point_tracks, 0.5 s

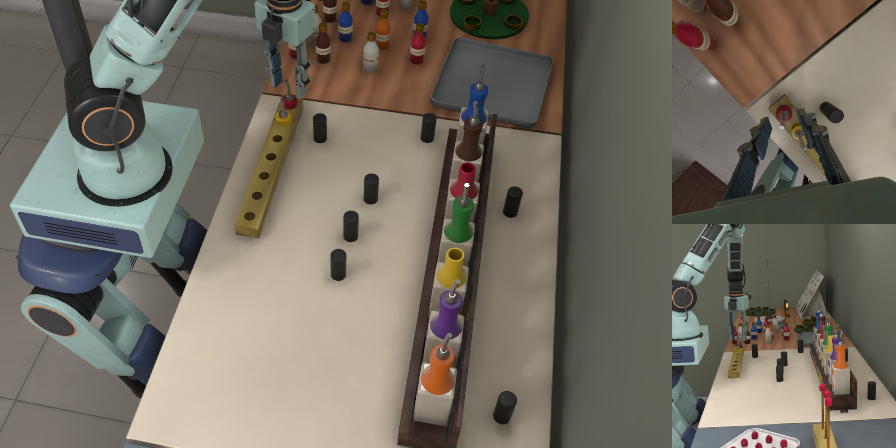R -93 -279 1566, -1 63 78, 83 44 -35, 48. Base. Camera 1903, 0 -63 -77
0: (285.0, 30.0, 1.473)
1: (273.8, 73.7, 1.578)
2: (301.8, 86.7, 1.554)
base: (0.000, 0.000, 0.000)

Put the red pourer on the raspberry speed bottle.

0: (286.4, 45.3, 1.500)
1: (283.1, 91.1, 1.598)
2: (294.4, 96.4, 1.588)
